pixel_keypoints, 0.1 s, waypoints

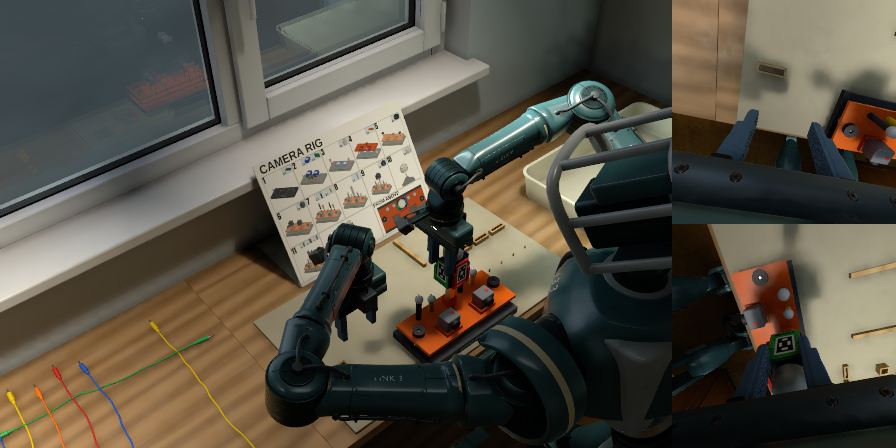R 207 76 1412, 5 75 66, -61 -50 62, 33. L 39 189 1348, 5 75 66, 79 -43 43, 58. Base. Camera 1188, -5 -75 -65

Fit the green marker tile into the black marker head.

R606487500615569497592543503 L518581500536634500504664500 B500500500
